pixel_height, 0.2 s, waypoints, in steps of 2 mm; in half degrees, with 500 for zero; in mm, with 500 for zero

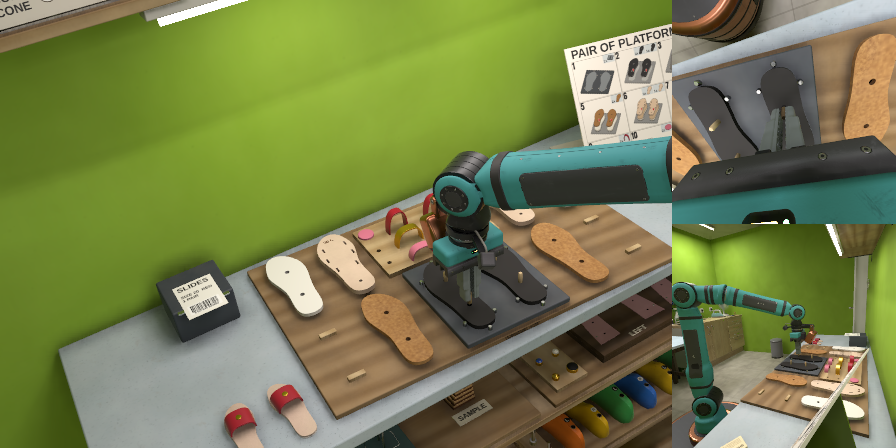R 120 860 950, 0 100 0, -90 0 -43, 6. Camera 1746, -8 58 81, 99 13 0

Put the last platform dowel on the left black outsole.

R468294439500500500494
